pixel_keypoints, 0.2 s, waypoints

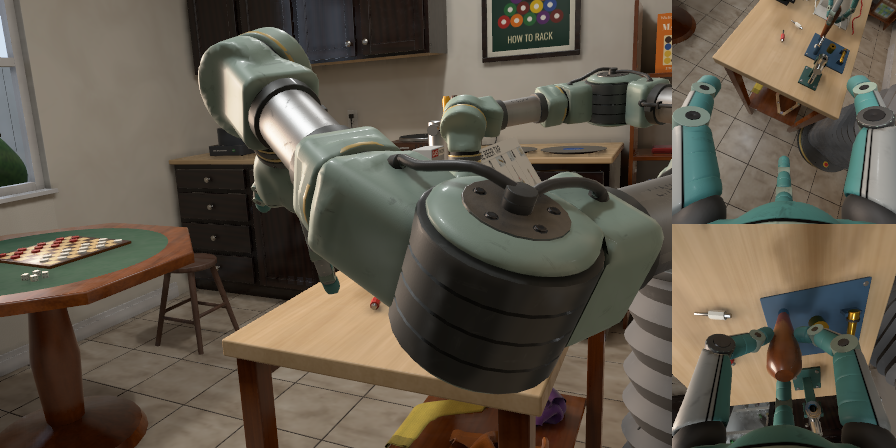R 248 45 1145, 7 97 21, 35 18 -92, 28, tips 0 -22 146, 19 10 146, -19 11 146. L -15 -5 705, 22 48 85, 78 -61 14, 142, tips 0 82 147, 71 -41 147, -71 -41 147. Base. Camera 411, -7 -97 -21

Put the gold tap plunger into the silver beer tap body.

R627440500624531494634537506t500507497i491495496m510494495 L485395614569408579478539599 B500500500
